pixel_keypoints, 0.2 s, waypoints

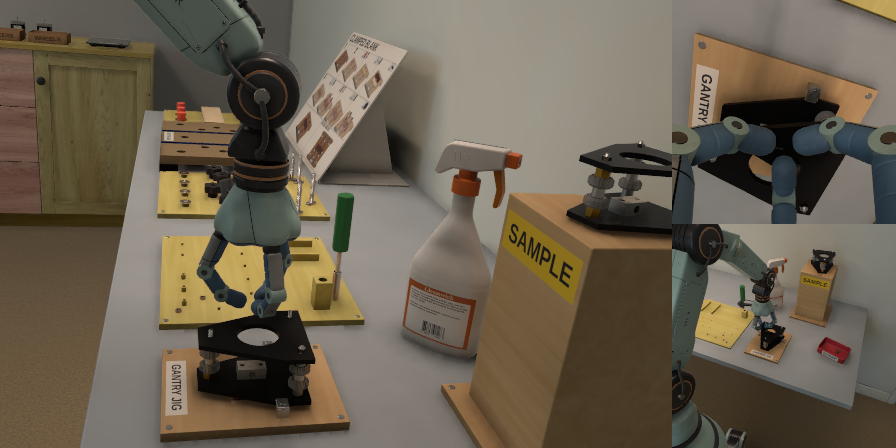R -97 96 759, -10 94 34, 100 9 4, 15, tips 0 -15 133, 13 8 133, -13 8 133. Base. Camera 440, 10 -93 -34

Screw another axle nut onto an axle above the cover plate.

R397470548377612535408607556t500500500i500500500m500500500 B500500500
